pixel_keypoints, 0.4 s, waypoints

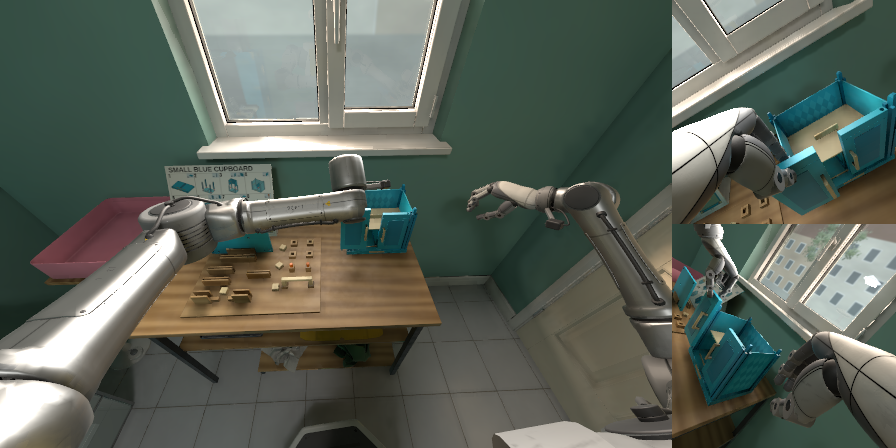R 428 -38 682, -27 45 85, -57 -79 23, 18, tips 16 33 134, 25 68 135, 6 68 136, -11 68 131. L 62 -42 709, 13 70 70, 5 70 -71, 0, tips 17 -40 134, 17 -61 135, 7 -49 67, -11 -47 60. Base. Head -7 42. Camera 696, 0 -74 -68

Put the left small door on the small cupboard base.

R676446500644489498633471501t500500500i500500500r500500500 L531438545533486542531480541t502474489i505527487m500500500r500500500 B500500500
